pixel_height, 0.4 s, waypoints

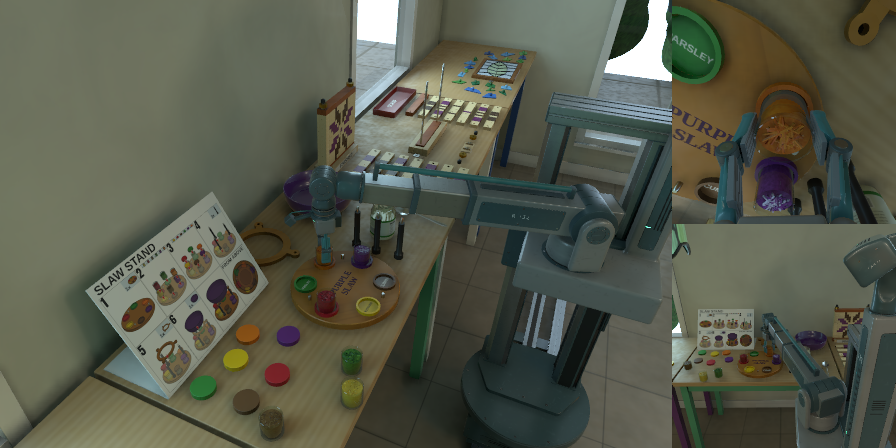R -30 907 1150, 0 100 0, -19 0 98, 49. Base. Camera 971, 0 58 82, 100 0 0

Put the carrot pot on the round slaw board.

R323252058500500500517 B500500500
